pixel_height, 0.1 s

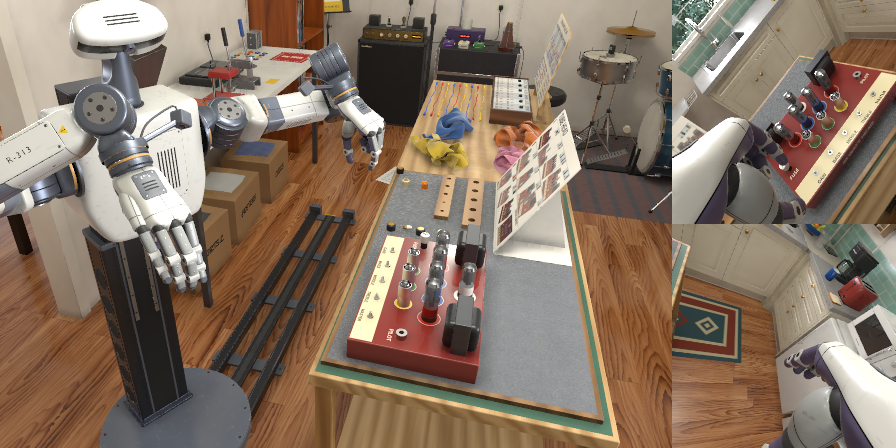R -226 452 651, 0 100 0, 70 0 -71, 96, tips 15 -12 123, 21 106 124, 4 106 125, -13 107 122, -28 104 102. L 64 500 1111, 0 100 1, -80 -1 60, 25, tips 15 -19 125, 15 -75 126, 6 -44 74, -10 -40 66, -22 -39 60. Base. Camera 788, 1 51 86, 100 -2 0

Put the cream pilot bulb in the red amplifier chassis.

R175258336 L352155288502480502499t500500500i500500500m500500500r500500500l500500499 B500500500
